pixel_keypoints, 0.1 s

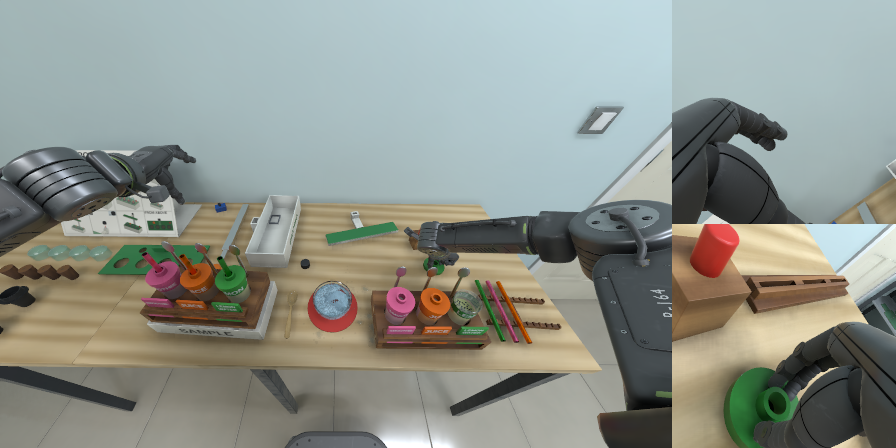R 315 125 712, -1 73 68, 87 -34 37, 24, tips 12 21 105, 20 58 106, 6 57 105, -8 34 56, -18 32 50. L -319 -95 471, 0 27 96, 0 96 -27, 81, tips 13 8 104, 20 -87 105, 5 -87 106, -9 -34 55, -18 -33 50. Base. Head 0 43. Camera 600, 0 -73 -68

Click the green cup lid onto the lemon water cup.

R610518501593560503601554498t500506500i500500500m500499500r500501499l500500500 L300380500t500500500i500501500m500500500r500500499l500500500 B500500500 E500500
